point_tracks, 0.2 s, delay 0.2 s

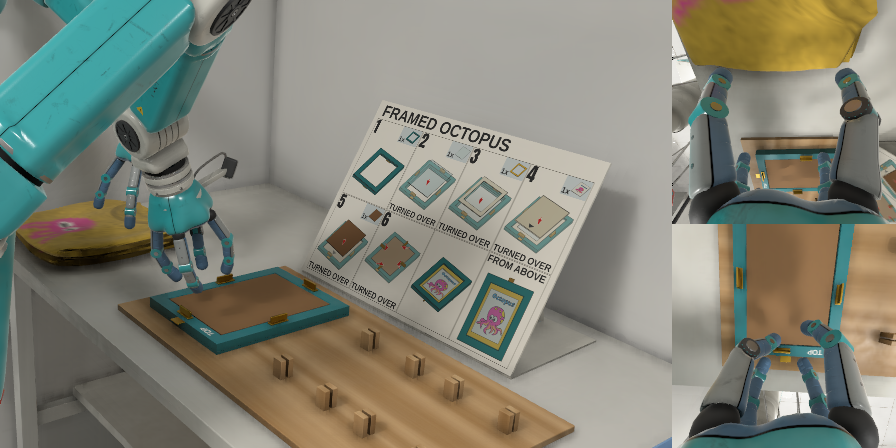R -180 56 1175, 19 83 53, -2 55 -84, 33, tips 0 -14 126, 33 0 128, 0 32 128, -32 0 128. L -288 -27 1353, -6 94 32, 11 -31 94, 126, tips 0 72 123, 73 0 123, 0 -73 123, -73 0 123. Base. Camera 1300, 7 -94 -33
0: (172.1, 188.4, 1.111)
1: (201.0, 254.1, 1.197)
2: (195.1, 277.7, 1.153)
3: (0.000, -0.014, 0.126)
4: (0.033, 0.000, 0.128)
5: (0.000, 0.032, 0.128)
6: (-0.032, 0.000, 0.128)
10: (144.3, 127.8, 1.314)
11: (159.2, 191.9, 1.422)
12: (128.8, 220.5, 1.284)
13: (0.000, 0.072, 0.123)
14: (0.073, 0.000, 0.123)
15: (0.000, -0.073, 0.123)
16: (-0.073, 0.000, 0.123)
base: (0.000, 0.000, 0.000)

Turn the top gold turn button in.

0: (172.1, 188.4, 1.111)
1: (199.2, 261.2, 1.183)
2: (196.9, 270.2, 1.167)
3: (0.000, 0.023, 0.111)
4: (0.018, 0.000, 0.130)
5: (0.000, 0.018, 0.130)
6: (-0.018, 0.000, 0.130)
10: (144.4, 127.8, 1.314)
11: (159.2, 191.9, 1.422)
12: (128.9, 220.5, 1.284)
